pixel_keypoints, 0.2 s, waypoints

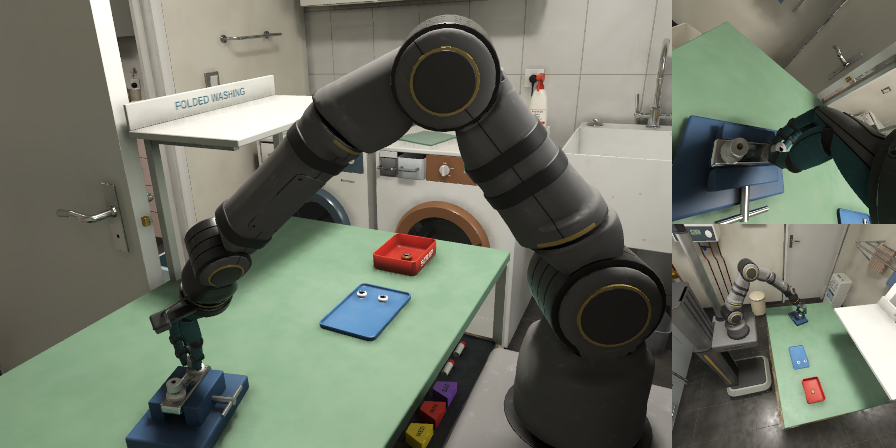R -198 187 740, 6 94 34, -63 -23 74, 11, tips 13 28 105, 21 50 106, 5 53 106. Base. Camera 512, -6 -93 -36

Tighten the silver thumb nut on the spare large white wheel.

R343580498357701505359688500t501511496i499495498m500492496 B500500500
